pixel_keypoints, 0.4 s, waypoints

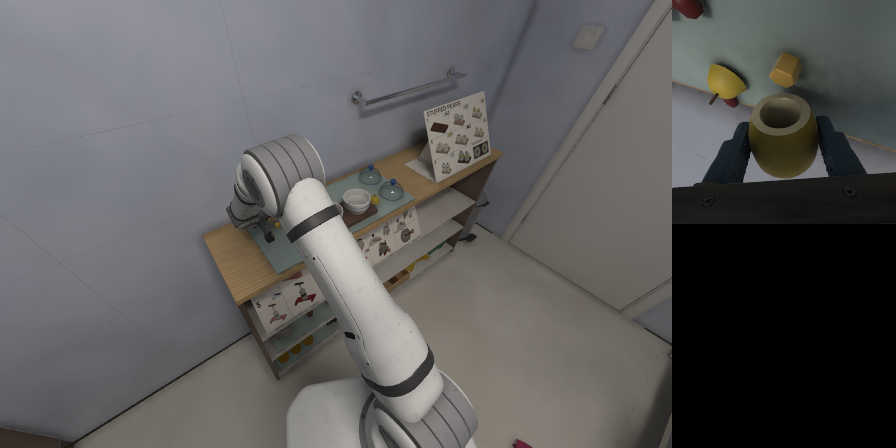R -232 -40 922, 7 -5 100, -80 59 9, 54. Camera 1472, 0 -72 -70

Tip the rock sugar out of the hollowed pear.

R422484504442479504426488503
